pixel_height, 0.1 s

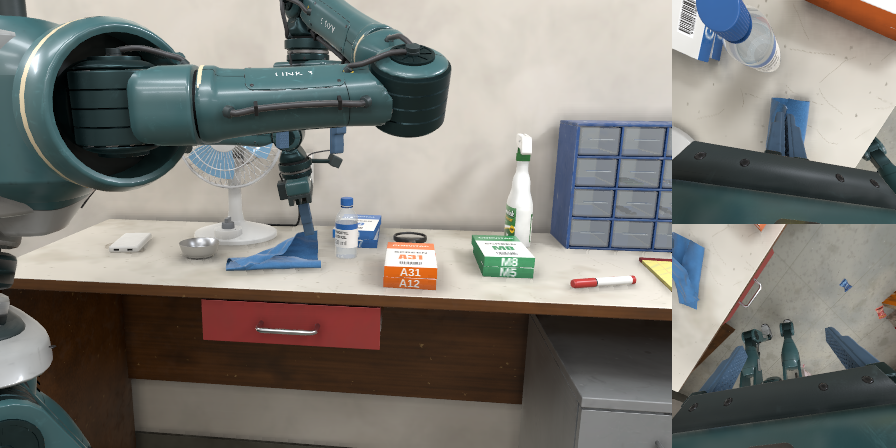R -42 75 906, 0 100 0, 72 0 -69, 110. L -57 284 1227, 19 97 13, 1 13 -99, 2. Base. Camera 469, 0 22 98, 100 -1 0

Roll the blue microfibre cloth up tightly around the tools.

R308142395 L309230185507495504502 B500500500
